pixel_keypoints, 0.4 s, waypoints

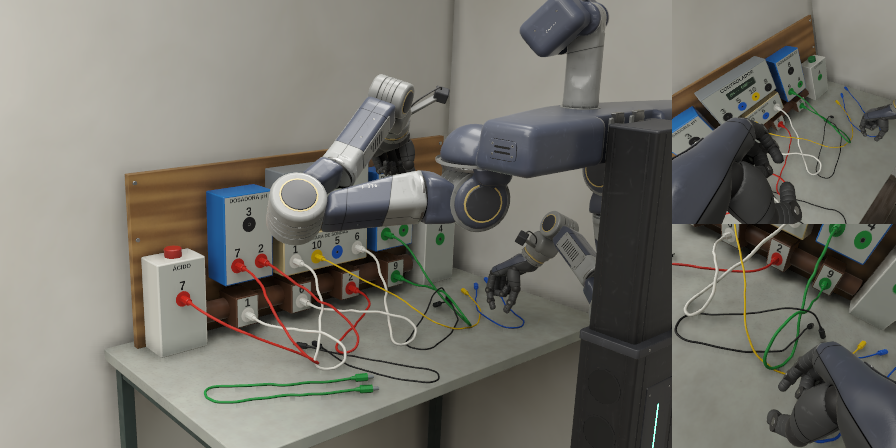R 397 198 1960, -18 98 0, -67 -12 73, 13, tips 15 27 124, 16 66 125, 6 44 74, -10 40 66, -22 39 59. L 148 -83 1627, 31 88 35, 25 29 -93, 13, tips 17 -27 106, 17 -67 108, 6 -43 74, -10 -40 66, -21 -39 60. Base. Camera 769, 1 -97 -26

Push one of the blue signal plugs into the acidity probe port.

R696531548691602548679598546t500500500i500500500m500500500r500500500l501500499 L555355501576441499570434502t499500500i500500500m500499499r500500500l500500500 B500500500
